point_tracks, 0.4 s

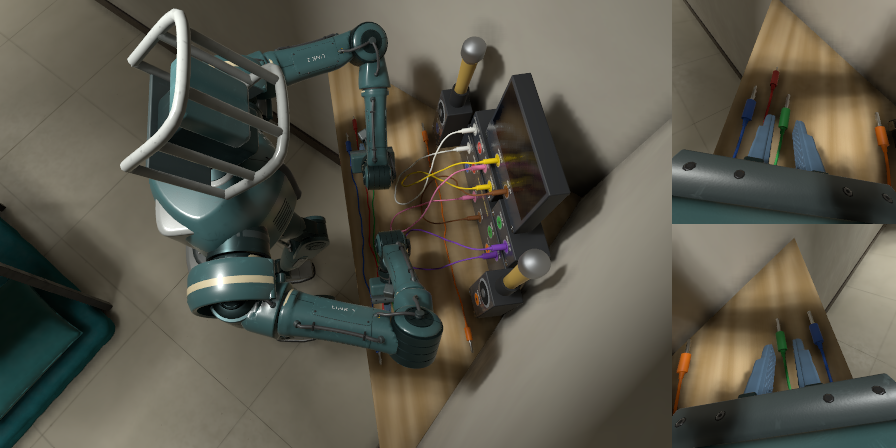R 147 243 1107, 11 95 30, -99 11 0, 23. L 91 -214 1283, -5 -49 87, 99 -12 -1, 24. Base. Camera 1981, -5 -35 -94
0: (392.5, 278.4, 1.070)
1: (404.8, 322.7, 1.107)
2: (386.9, 324.6, 1.107)
10: (372.6, 162.4, 1.178)
11: (375.3, 145.6, 1.283)
12: (359.7, 147.5, 1.283)
base: (0.000, 0.000, 0.000)

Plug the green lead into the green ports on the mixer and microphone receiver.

0: (393.2, 280.7, 1.071)
1: (405.6, 324.7, 1.108)
2: (387.7, 326.7, 1.108)
10: (372.4, 161.1, 1.182)
11: (375.2, 144.6, 1.287)
12: (359.7, 146.4, 1.288)
